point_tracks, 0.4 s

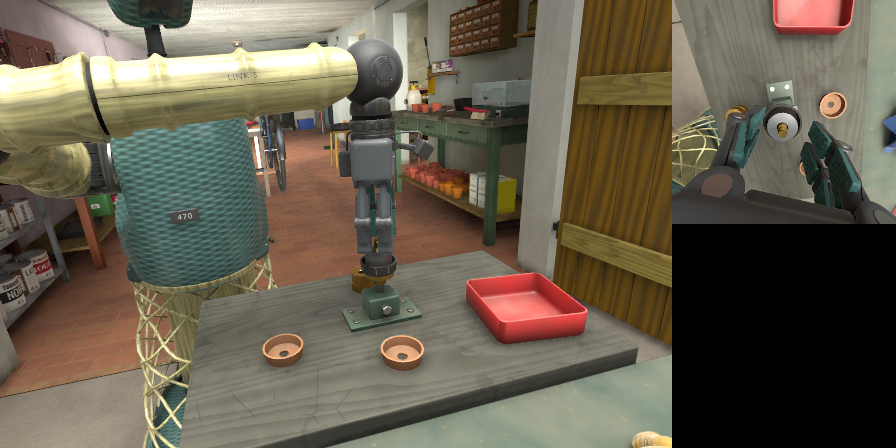R 63 16 605, 7 94 32, -20 33 -92, 58. Camera 362, -8 -94 -33
0: (372.8, 155.0, 0.566)
1: (378.6, 224.8, 0.641)
2: (373.5, 242.9, 0.569)

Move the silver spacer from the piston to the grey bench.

0: (373.6, 169.2, 0.574)
1: (379.0, 236.4, 0.649)
2: (374.3, 255.9, 0.577)
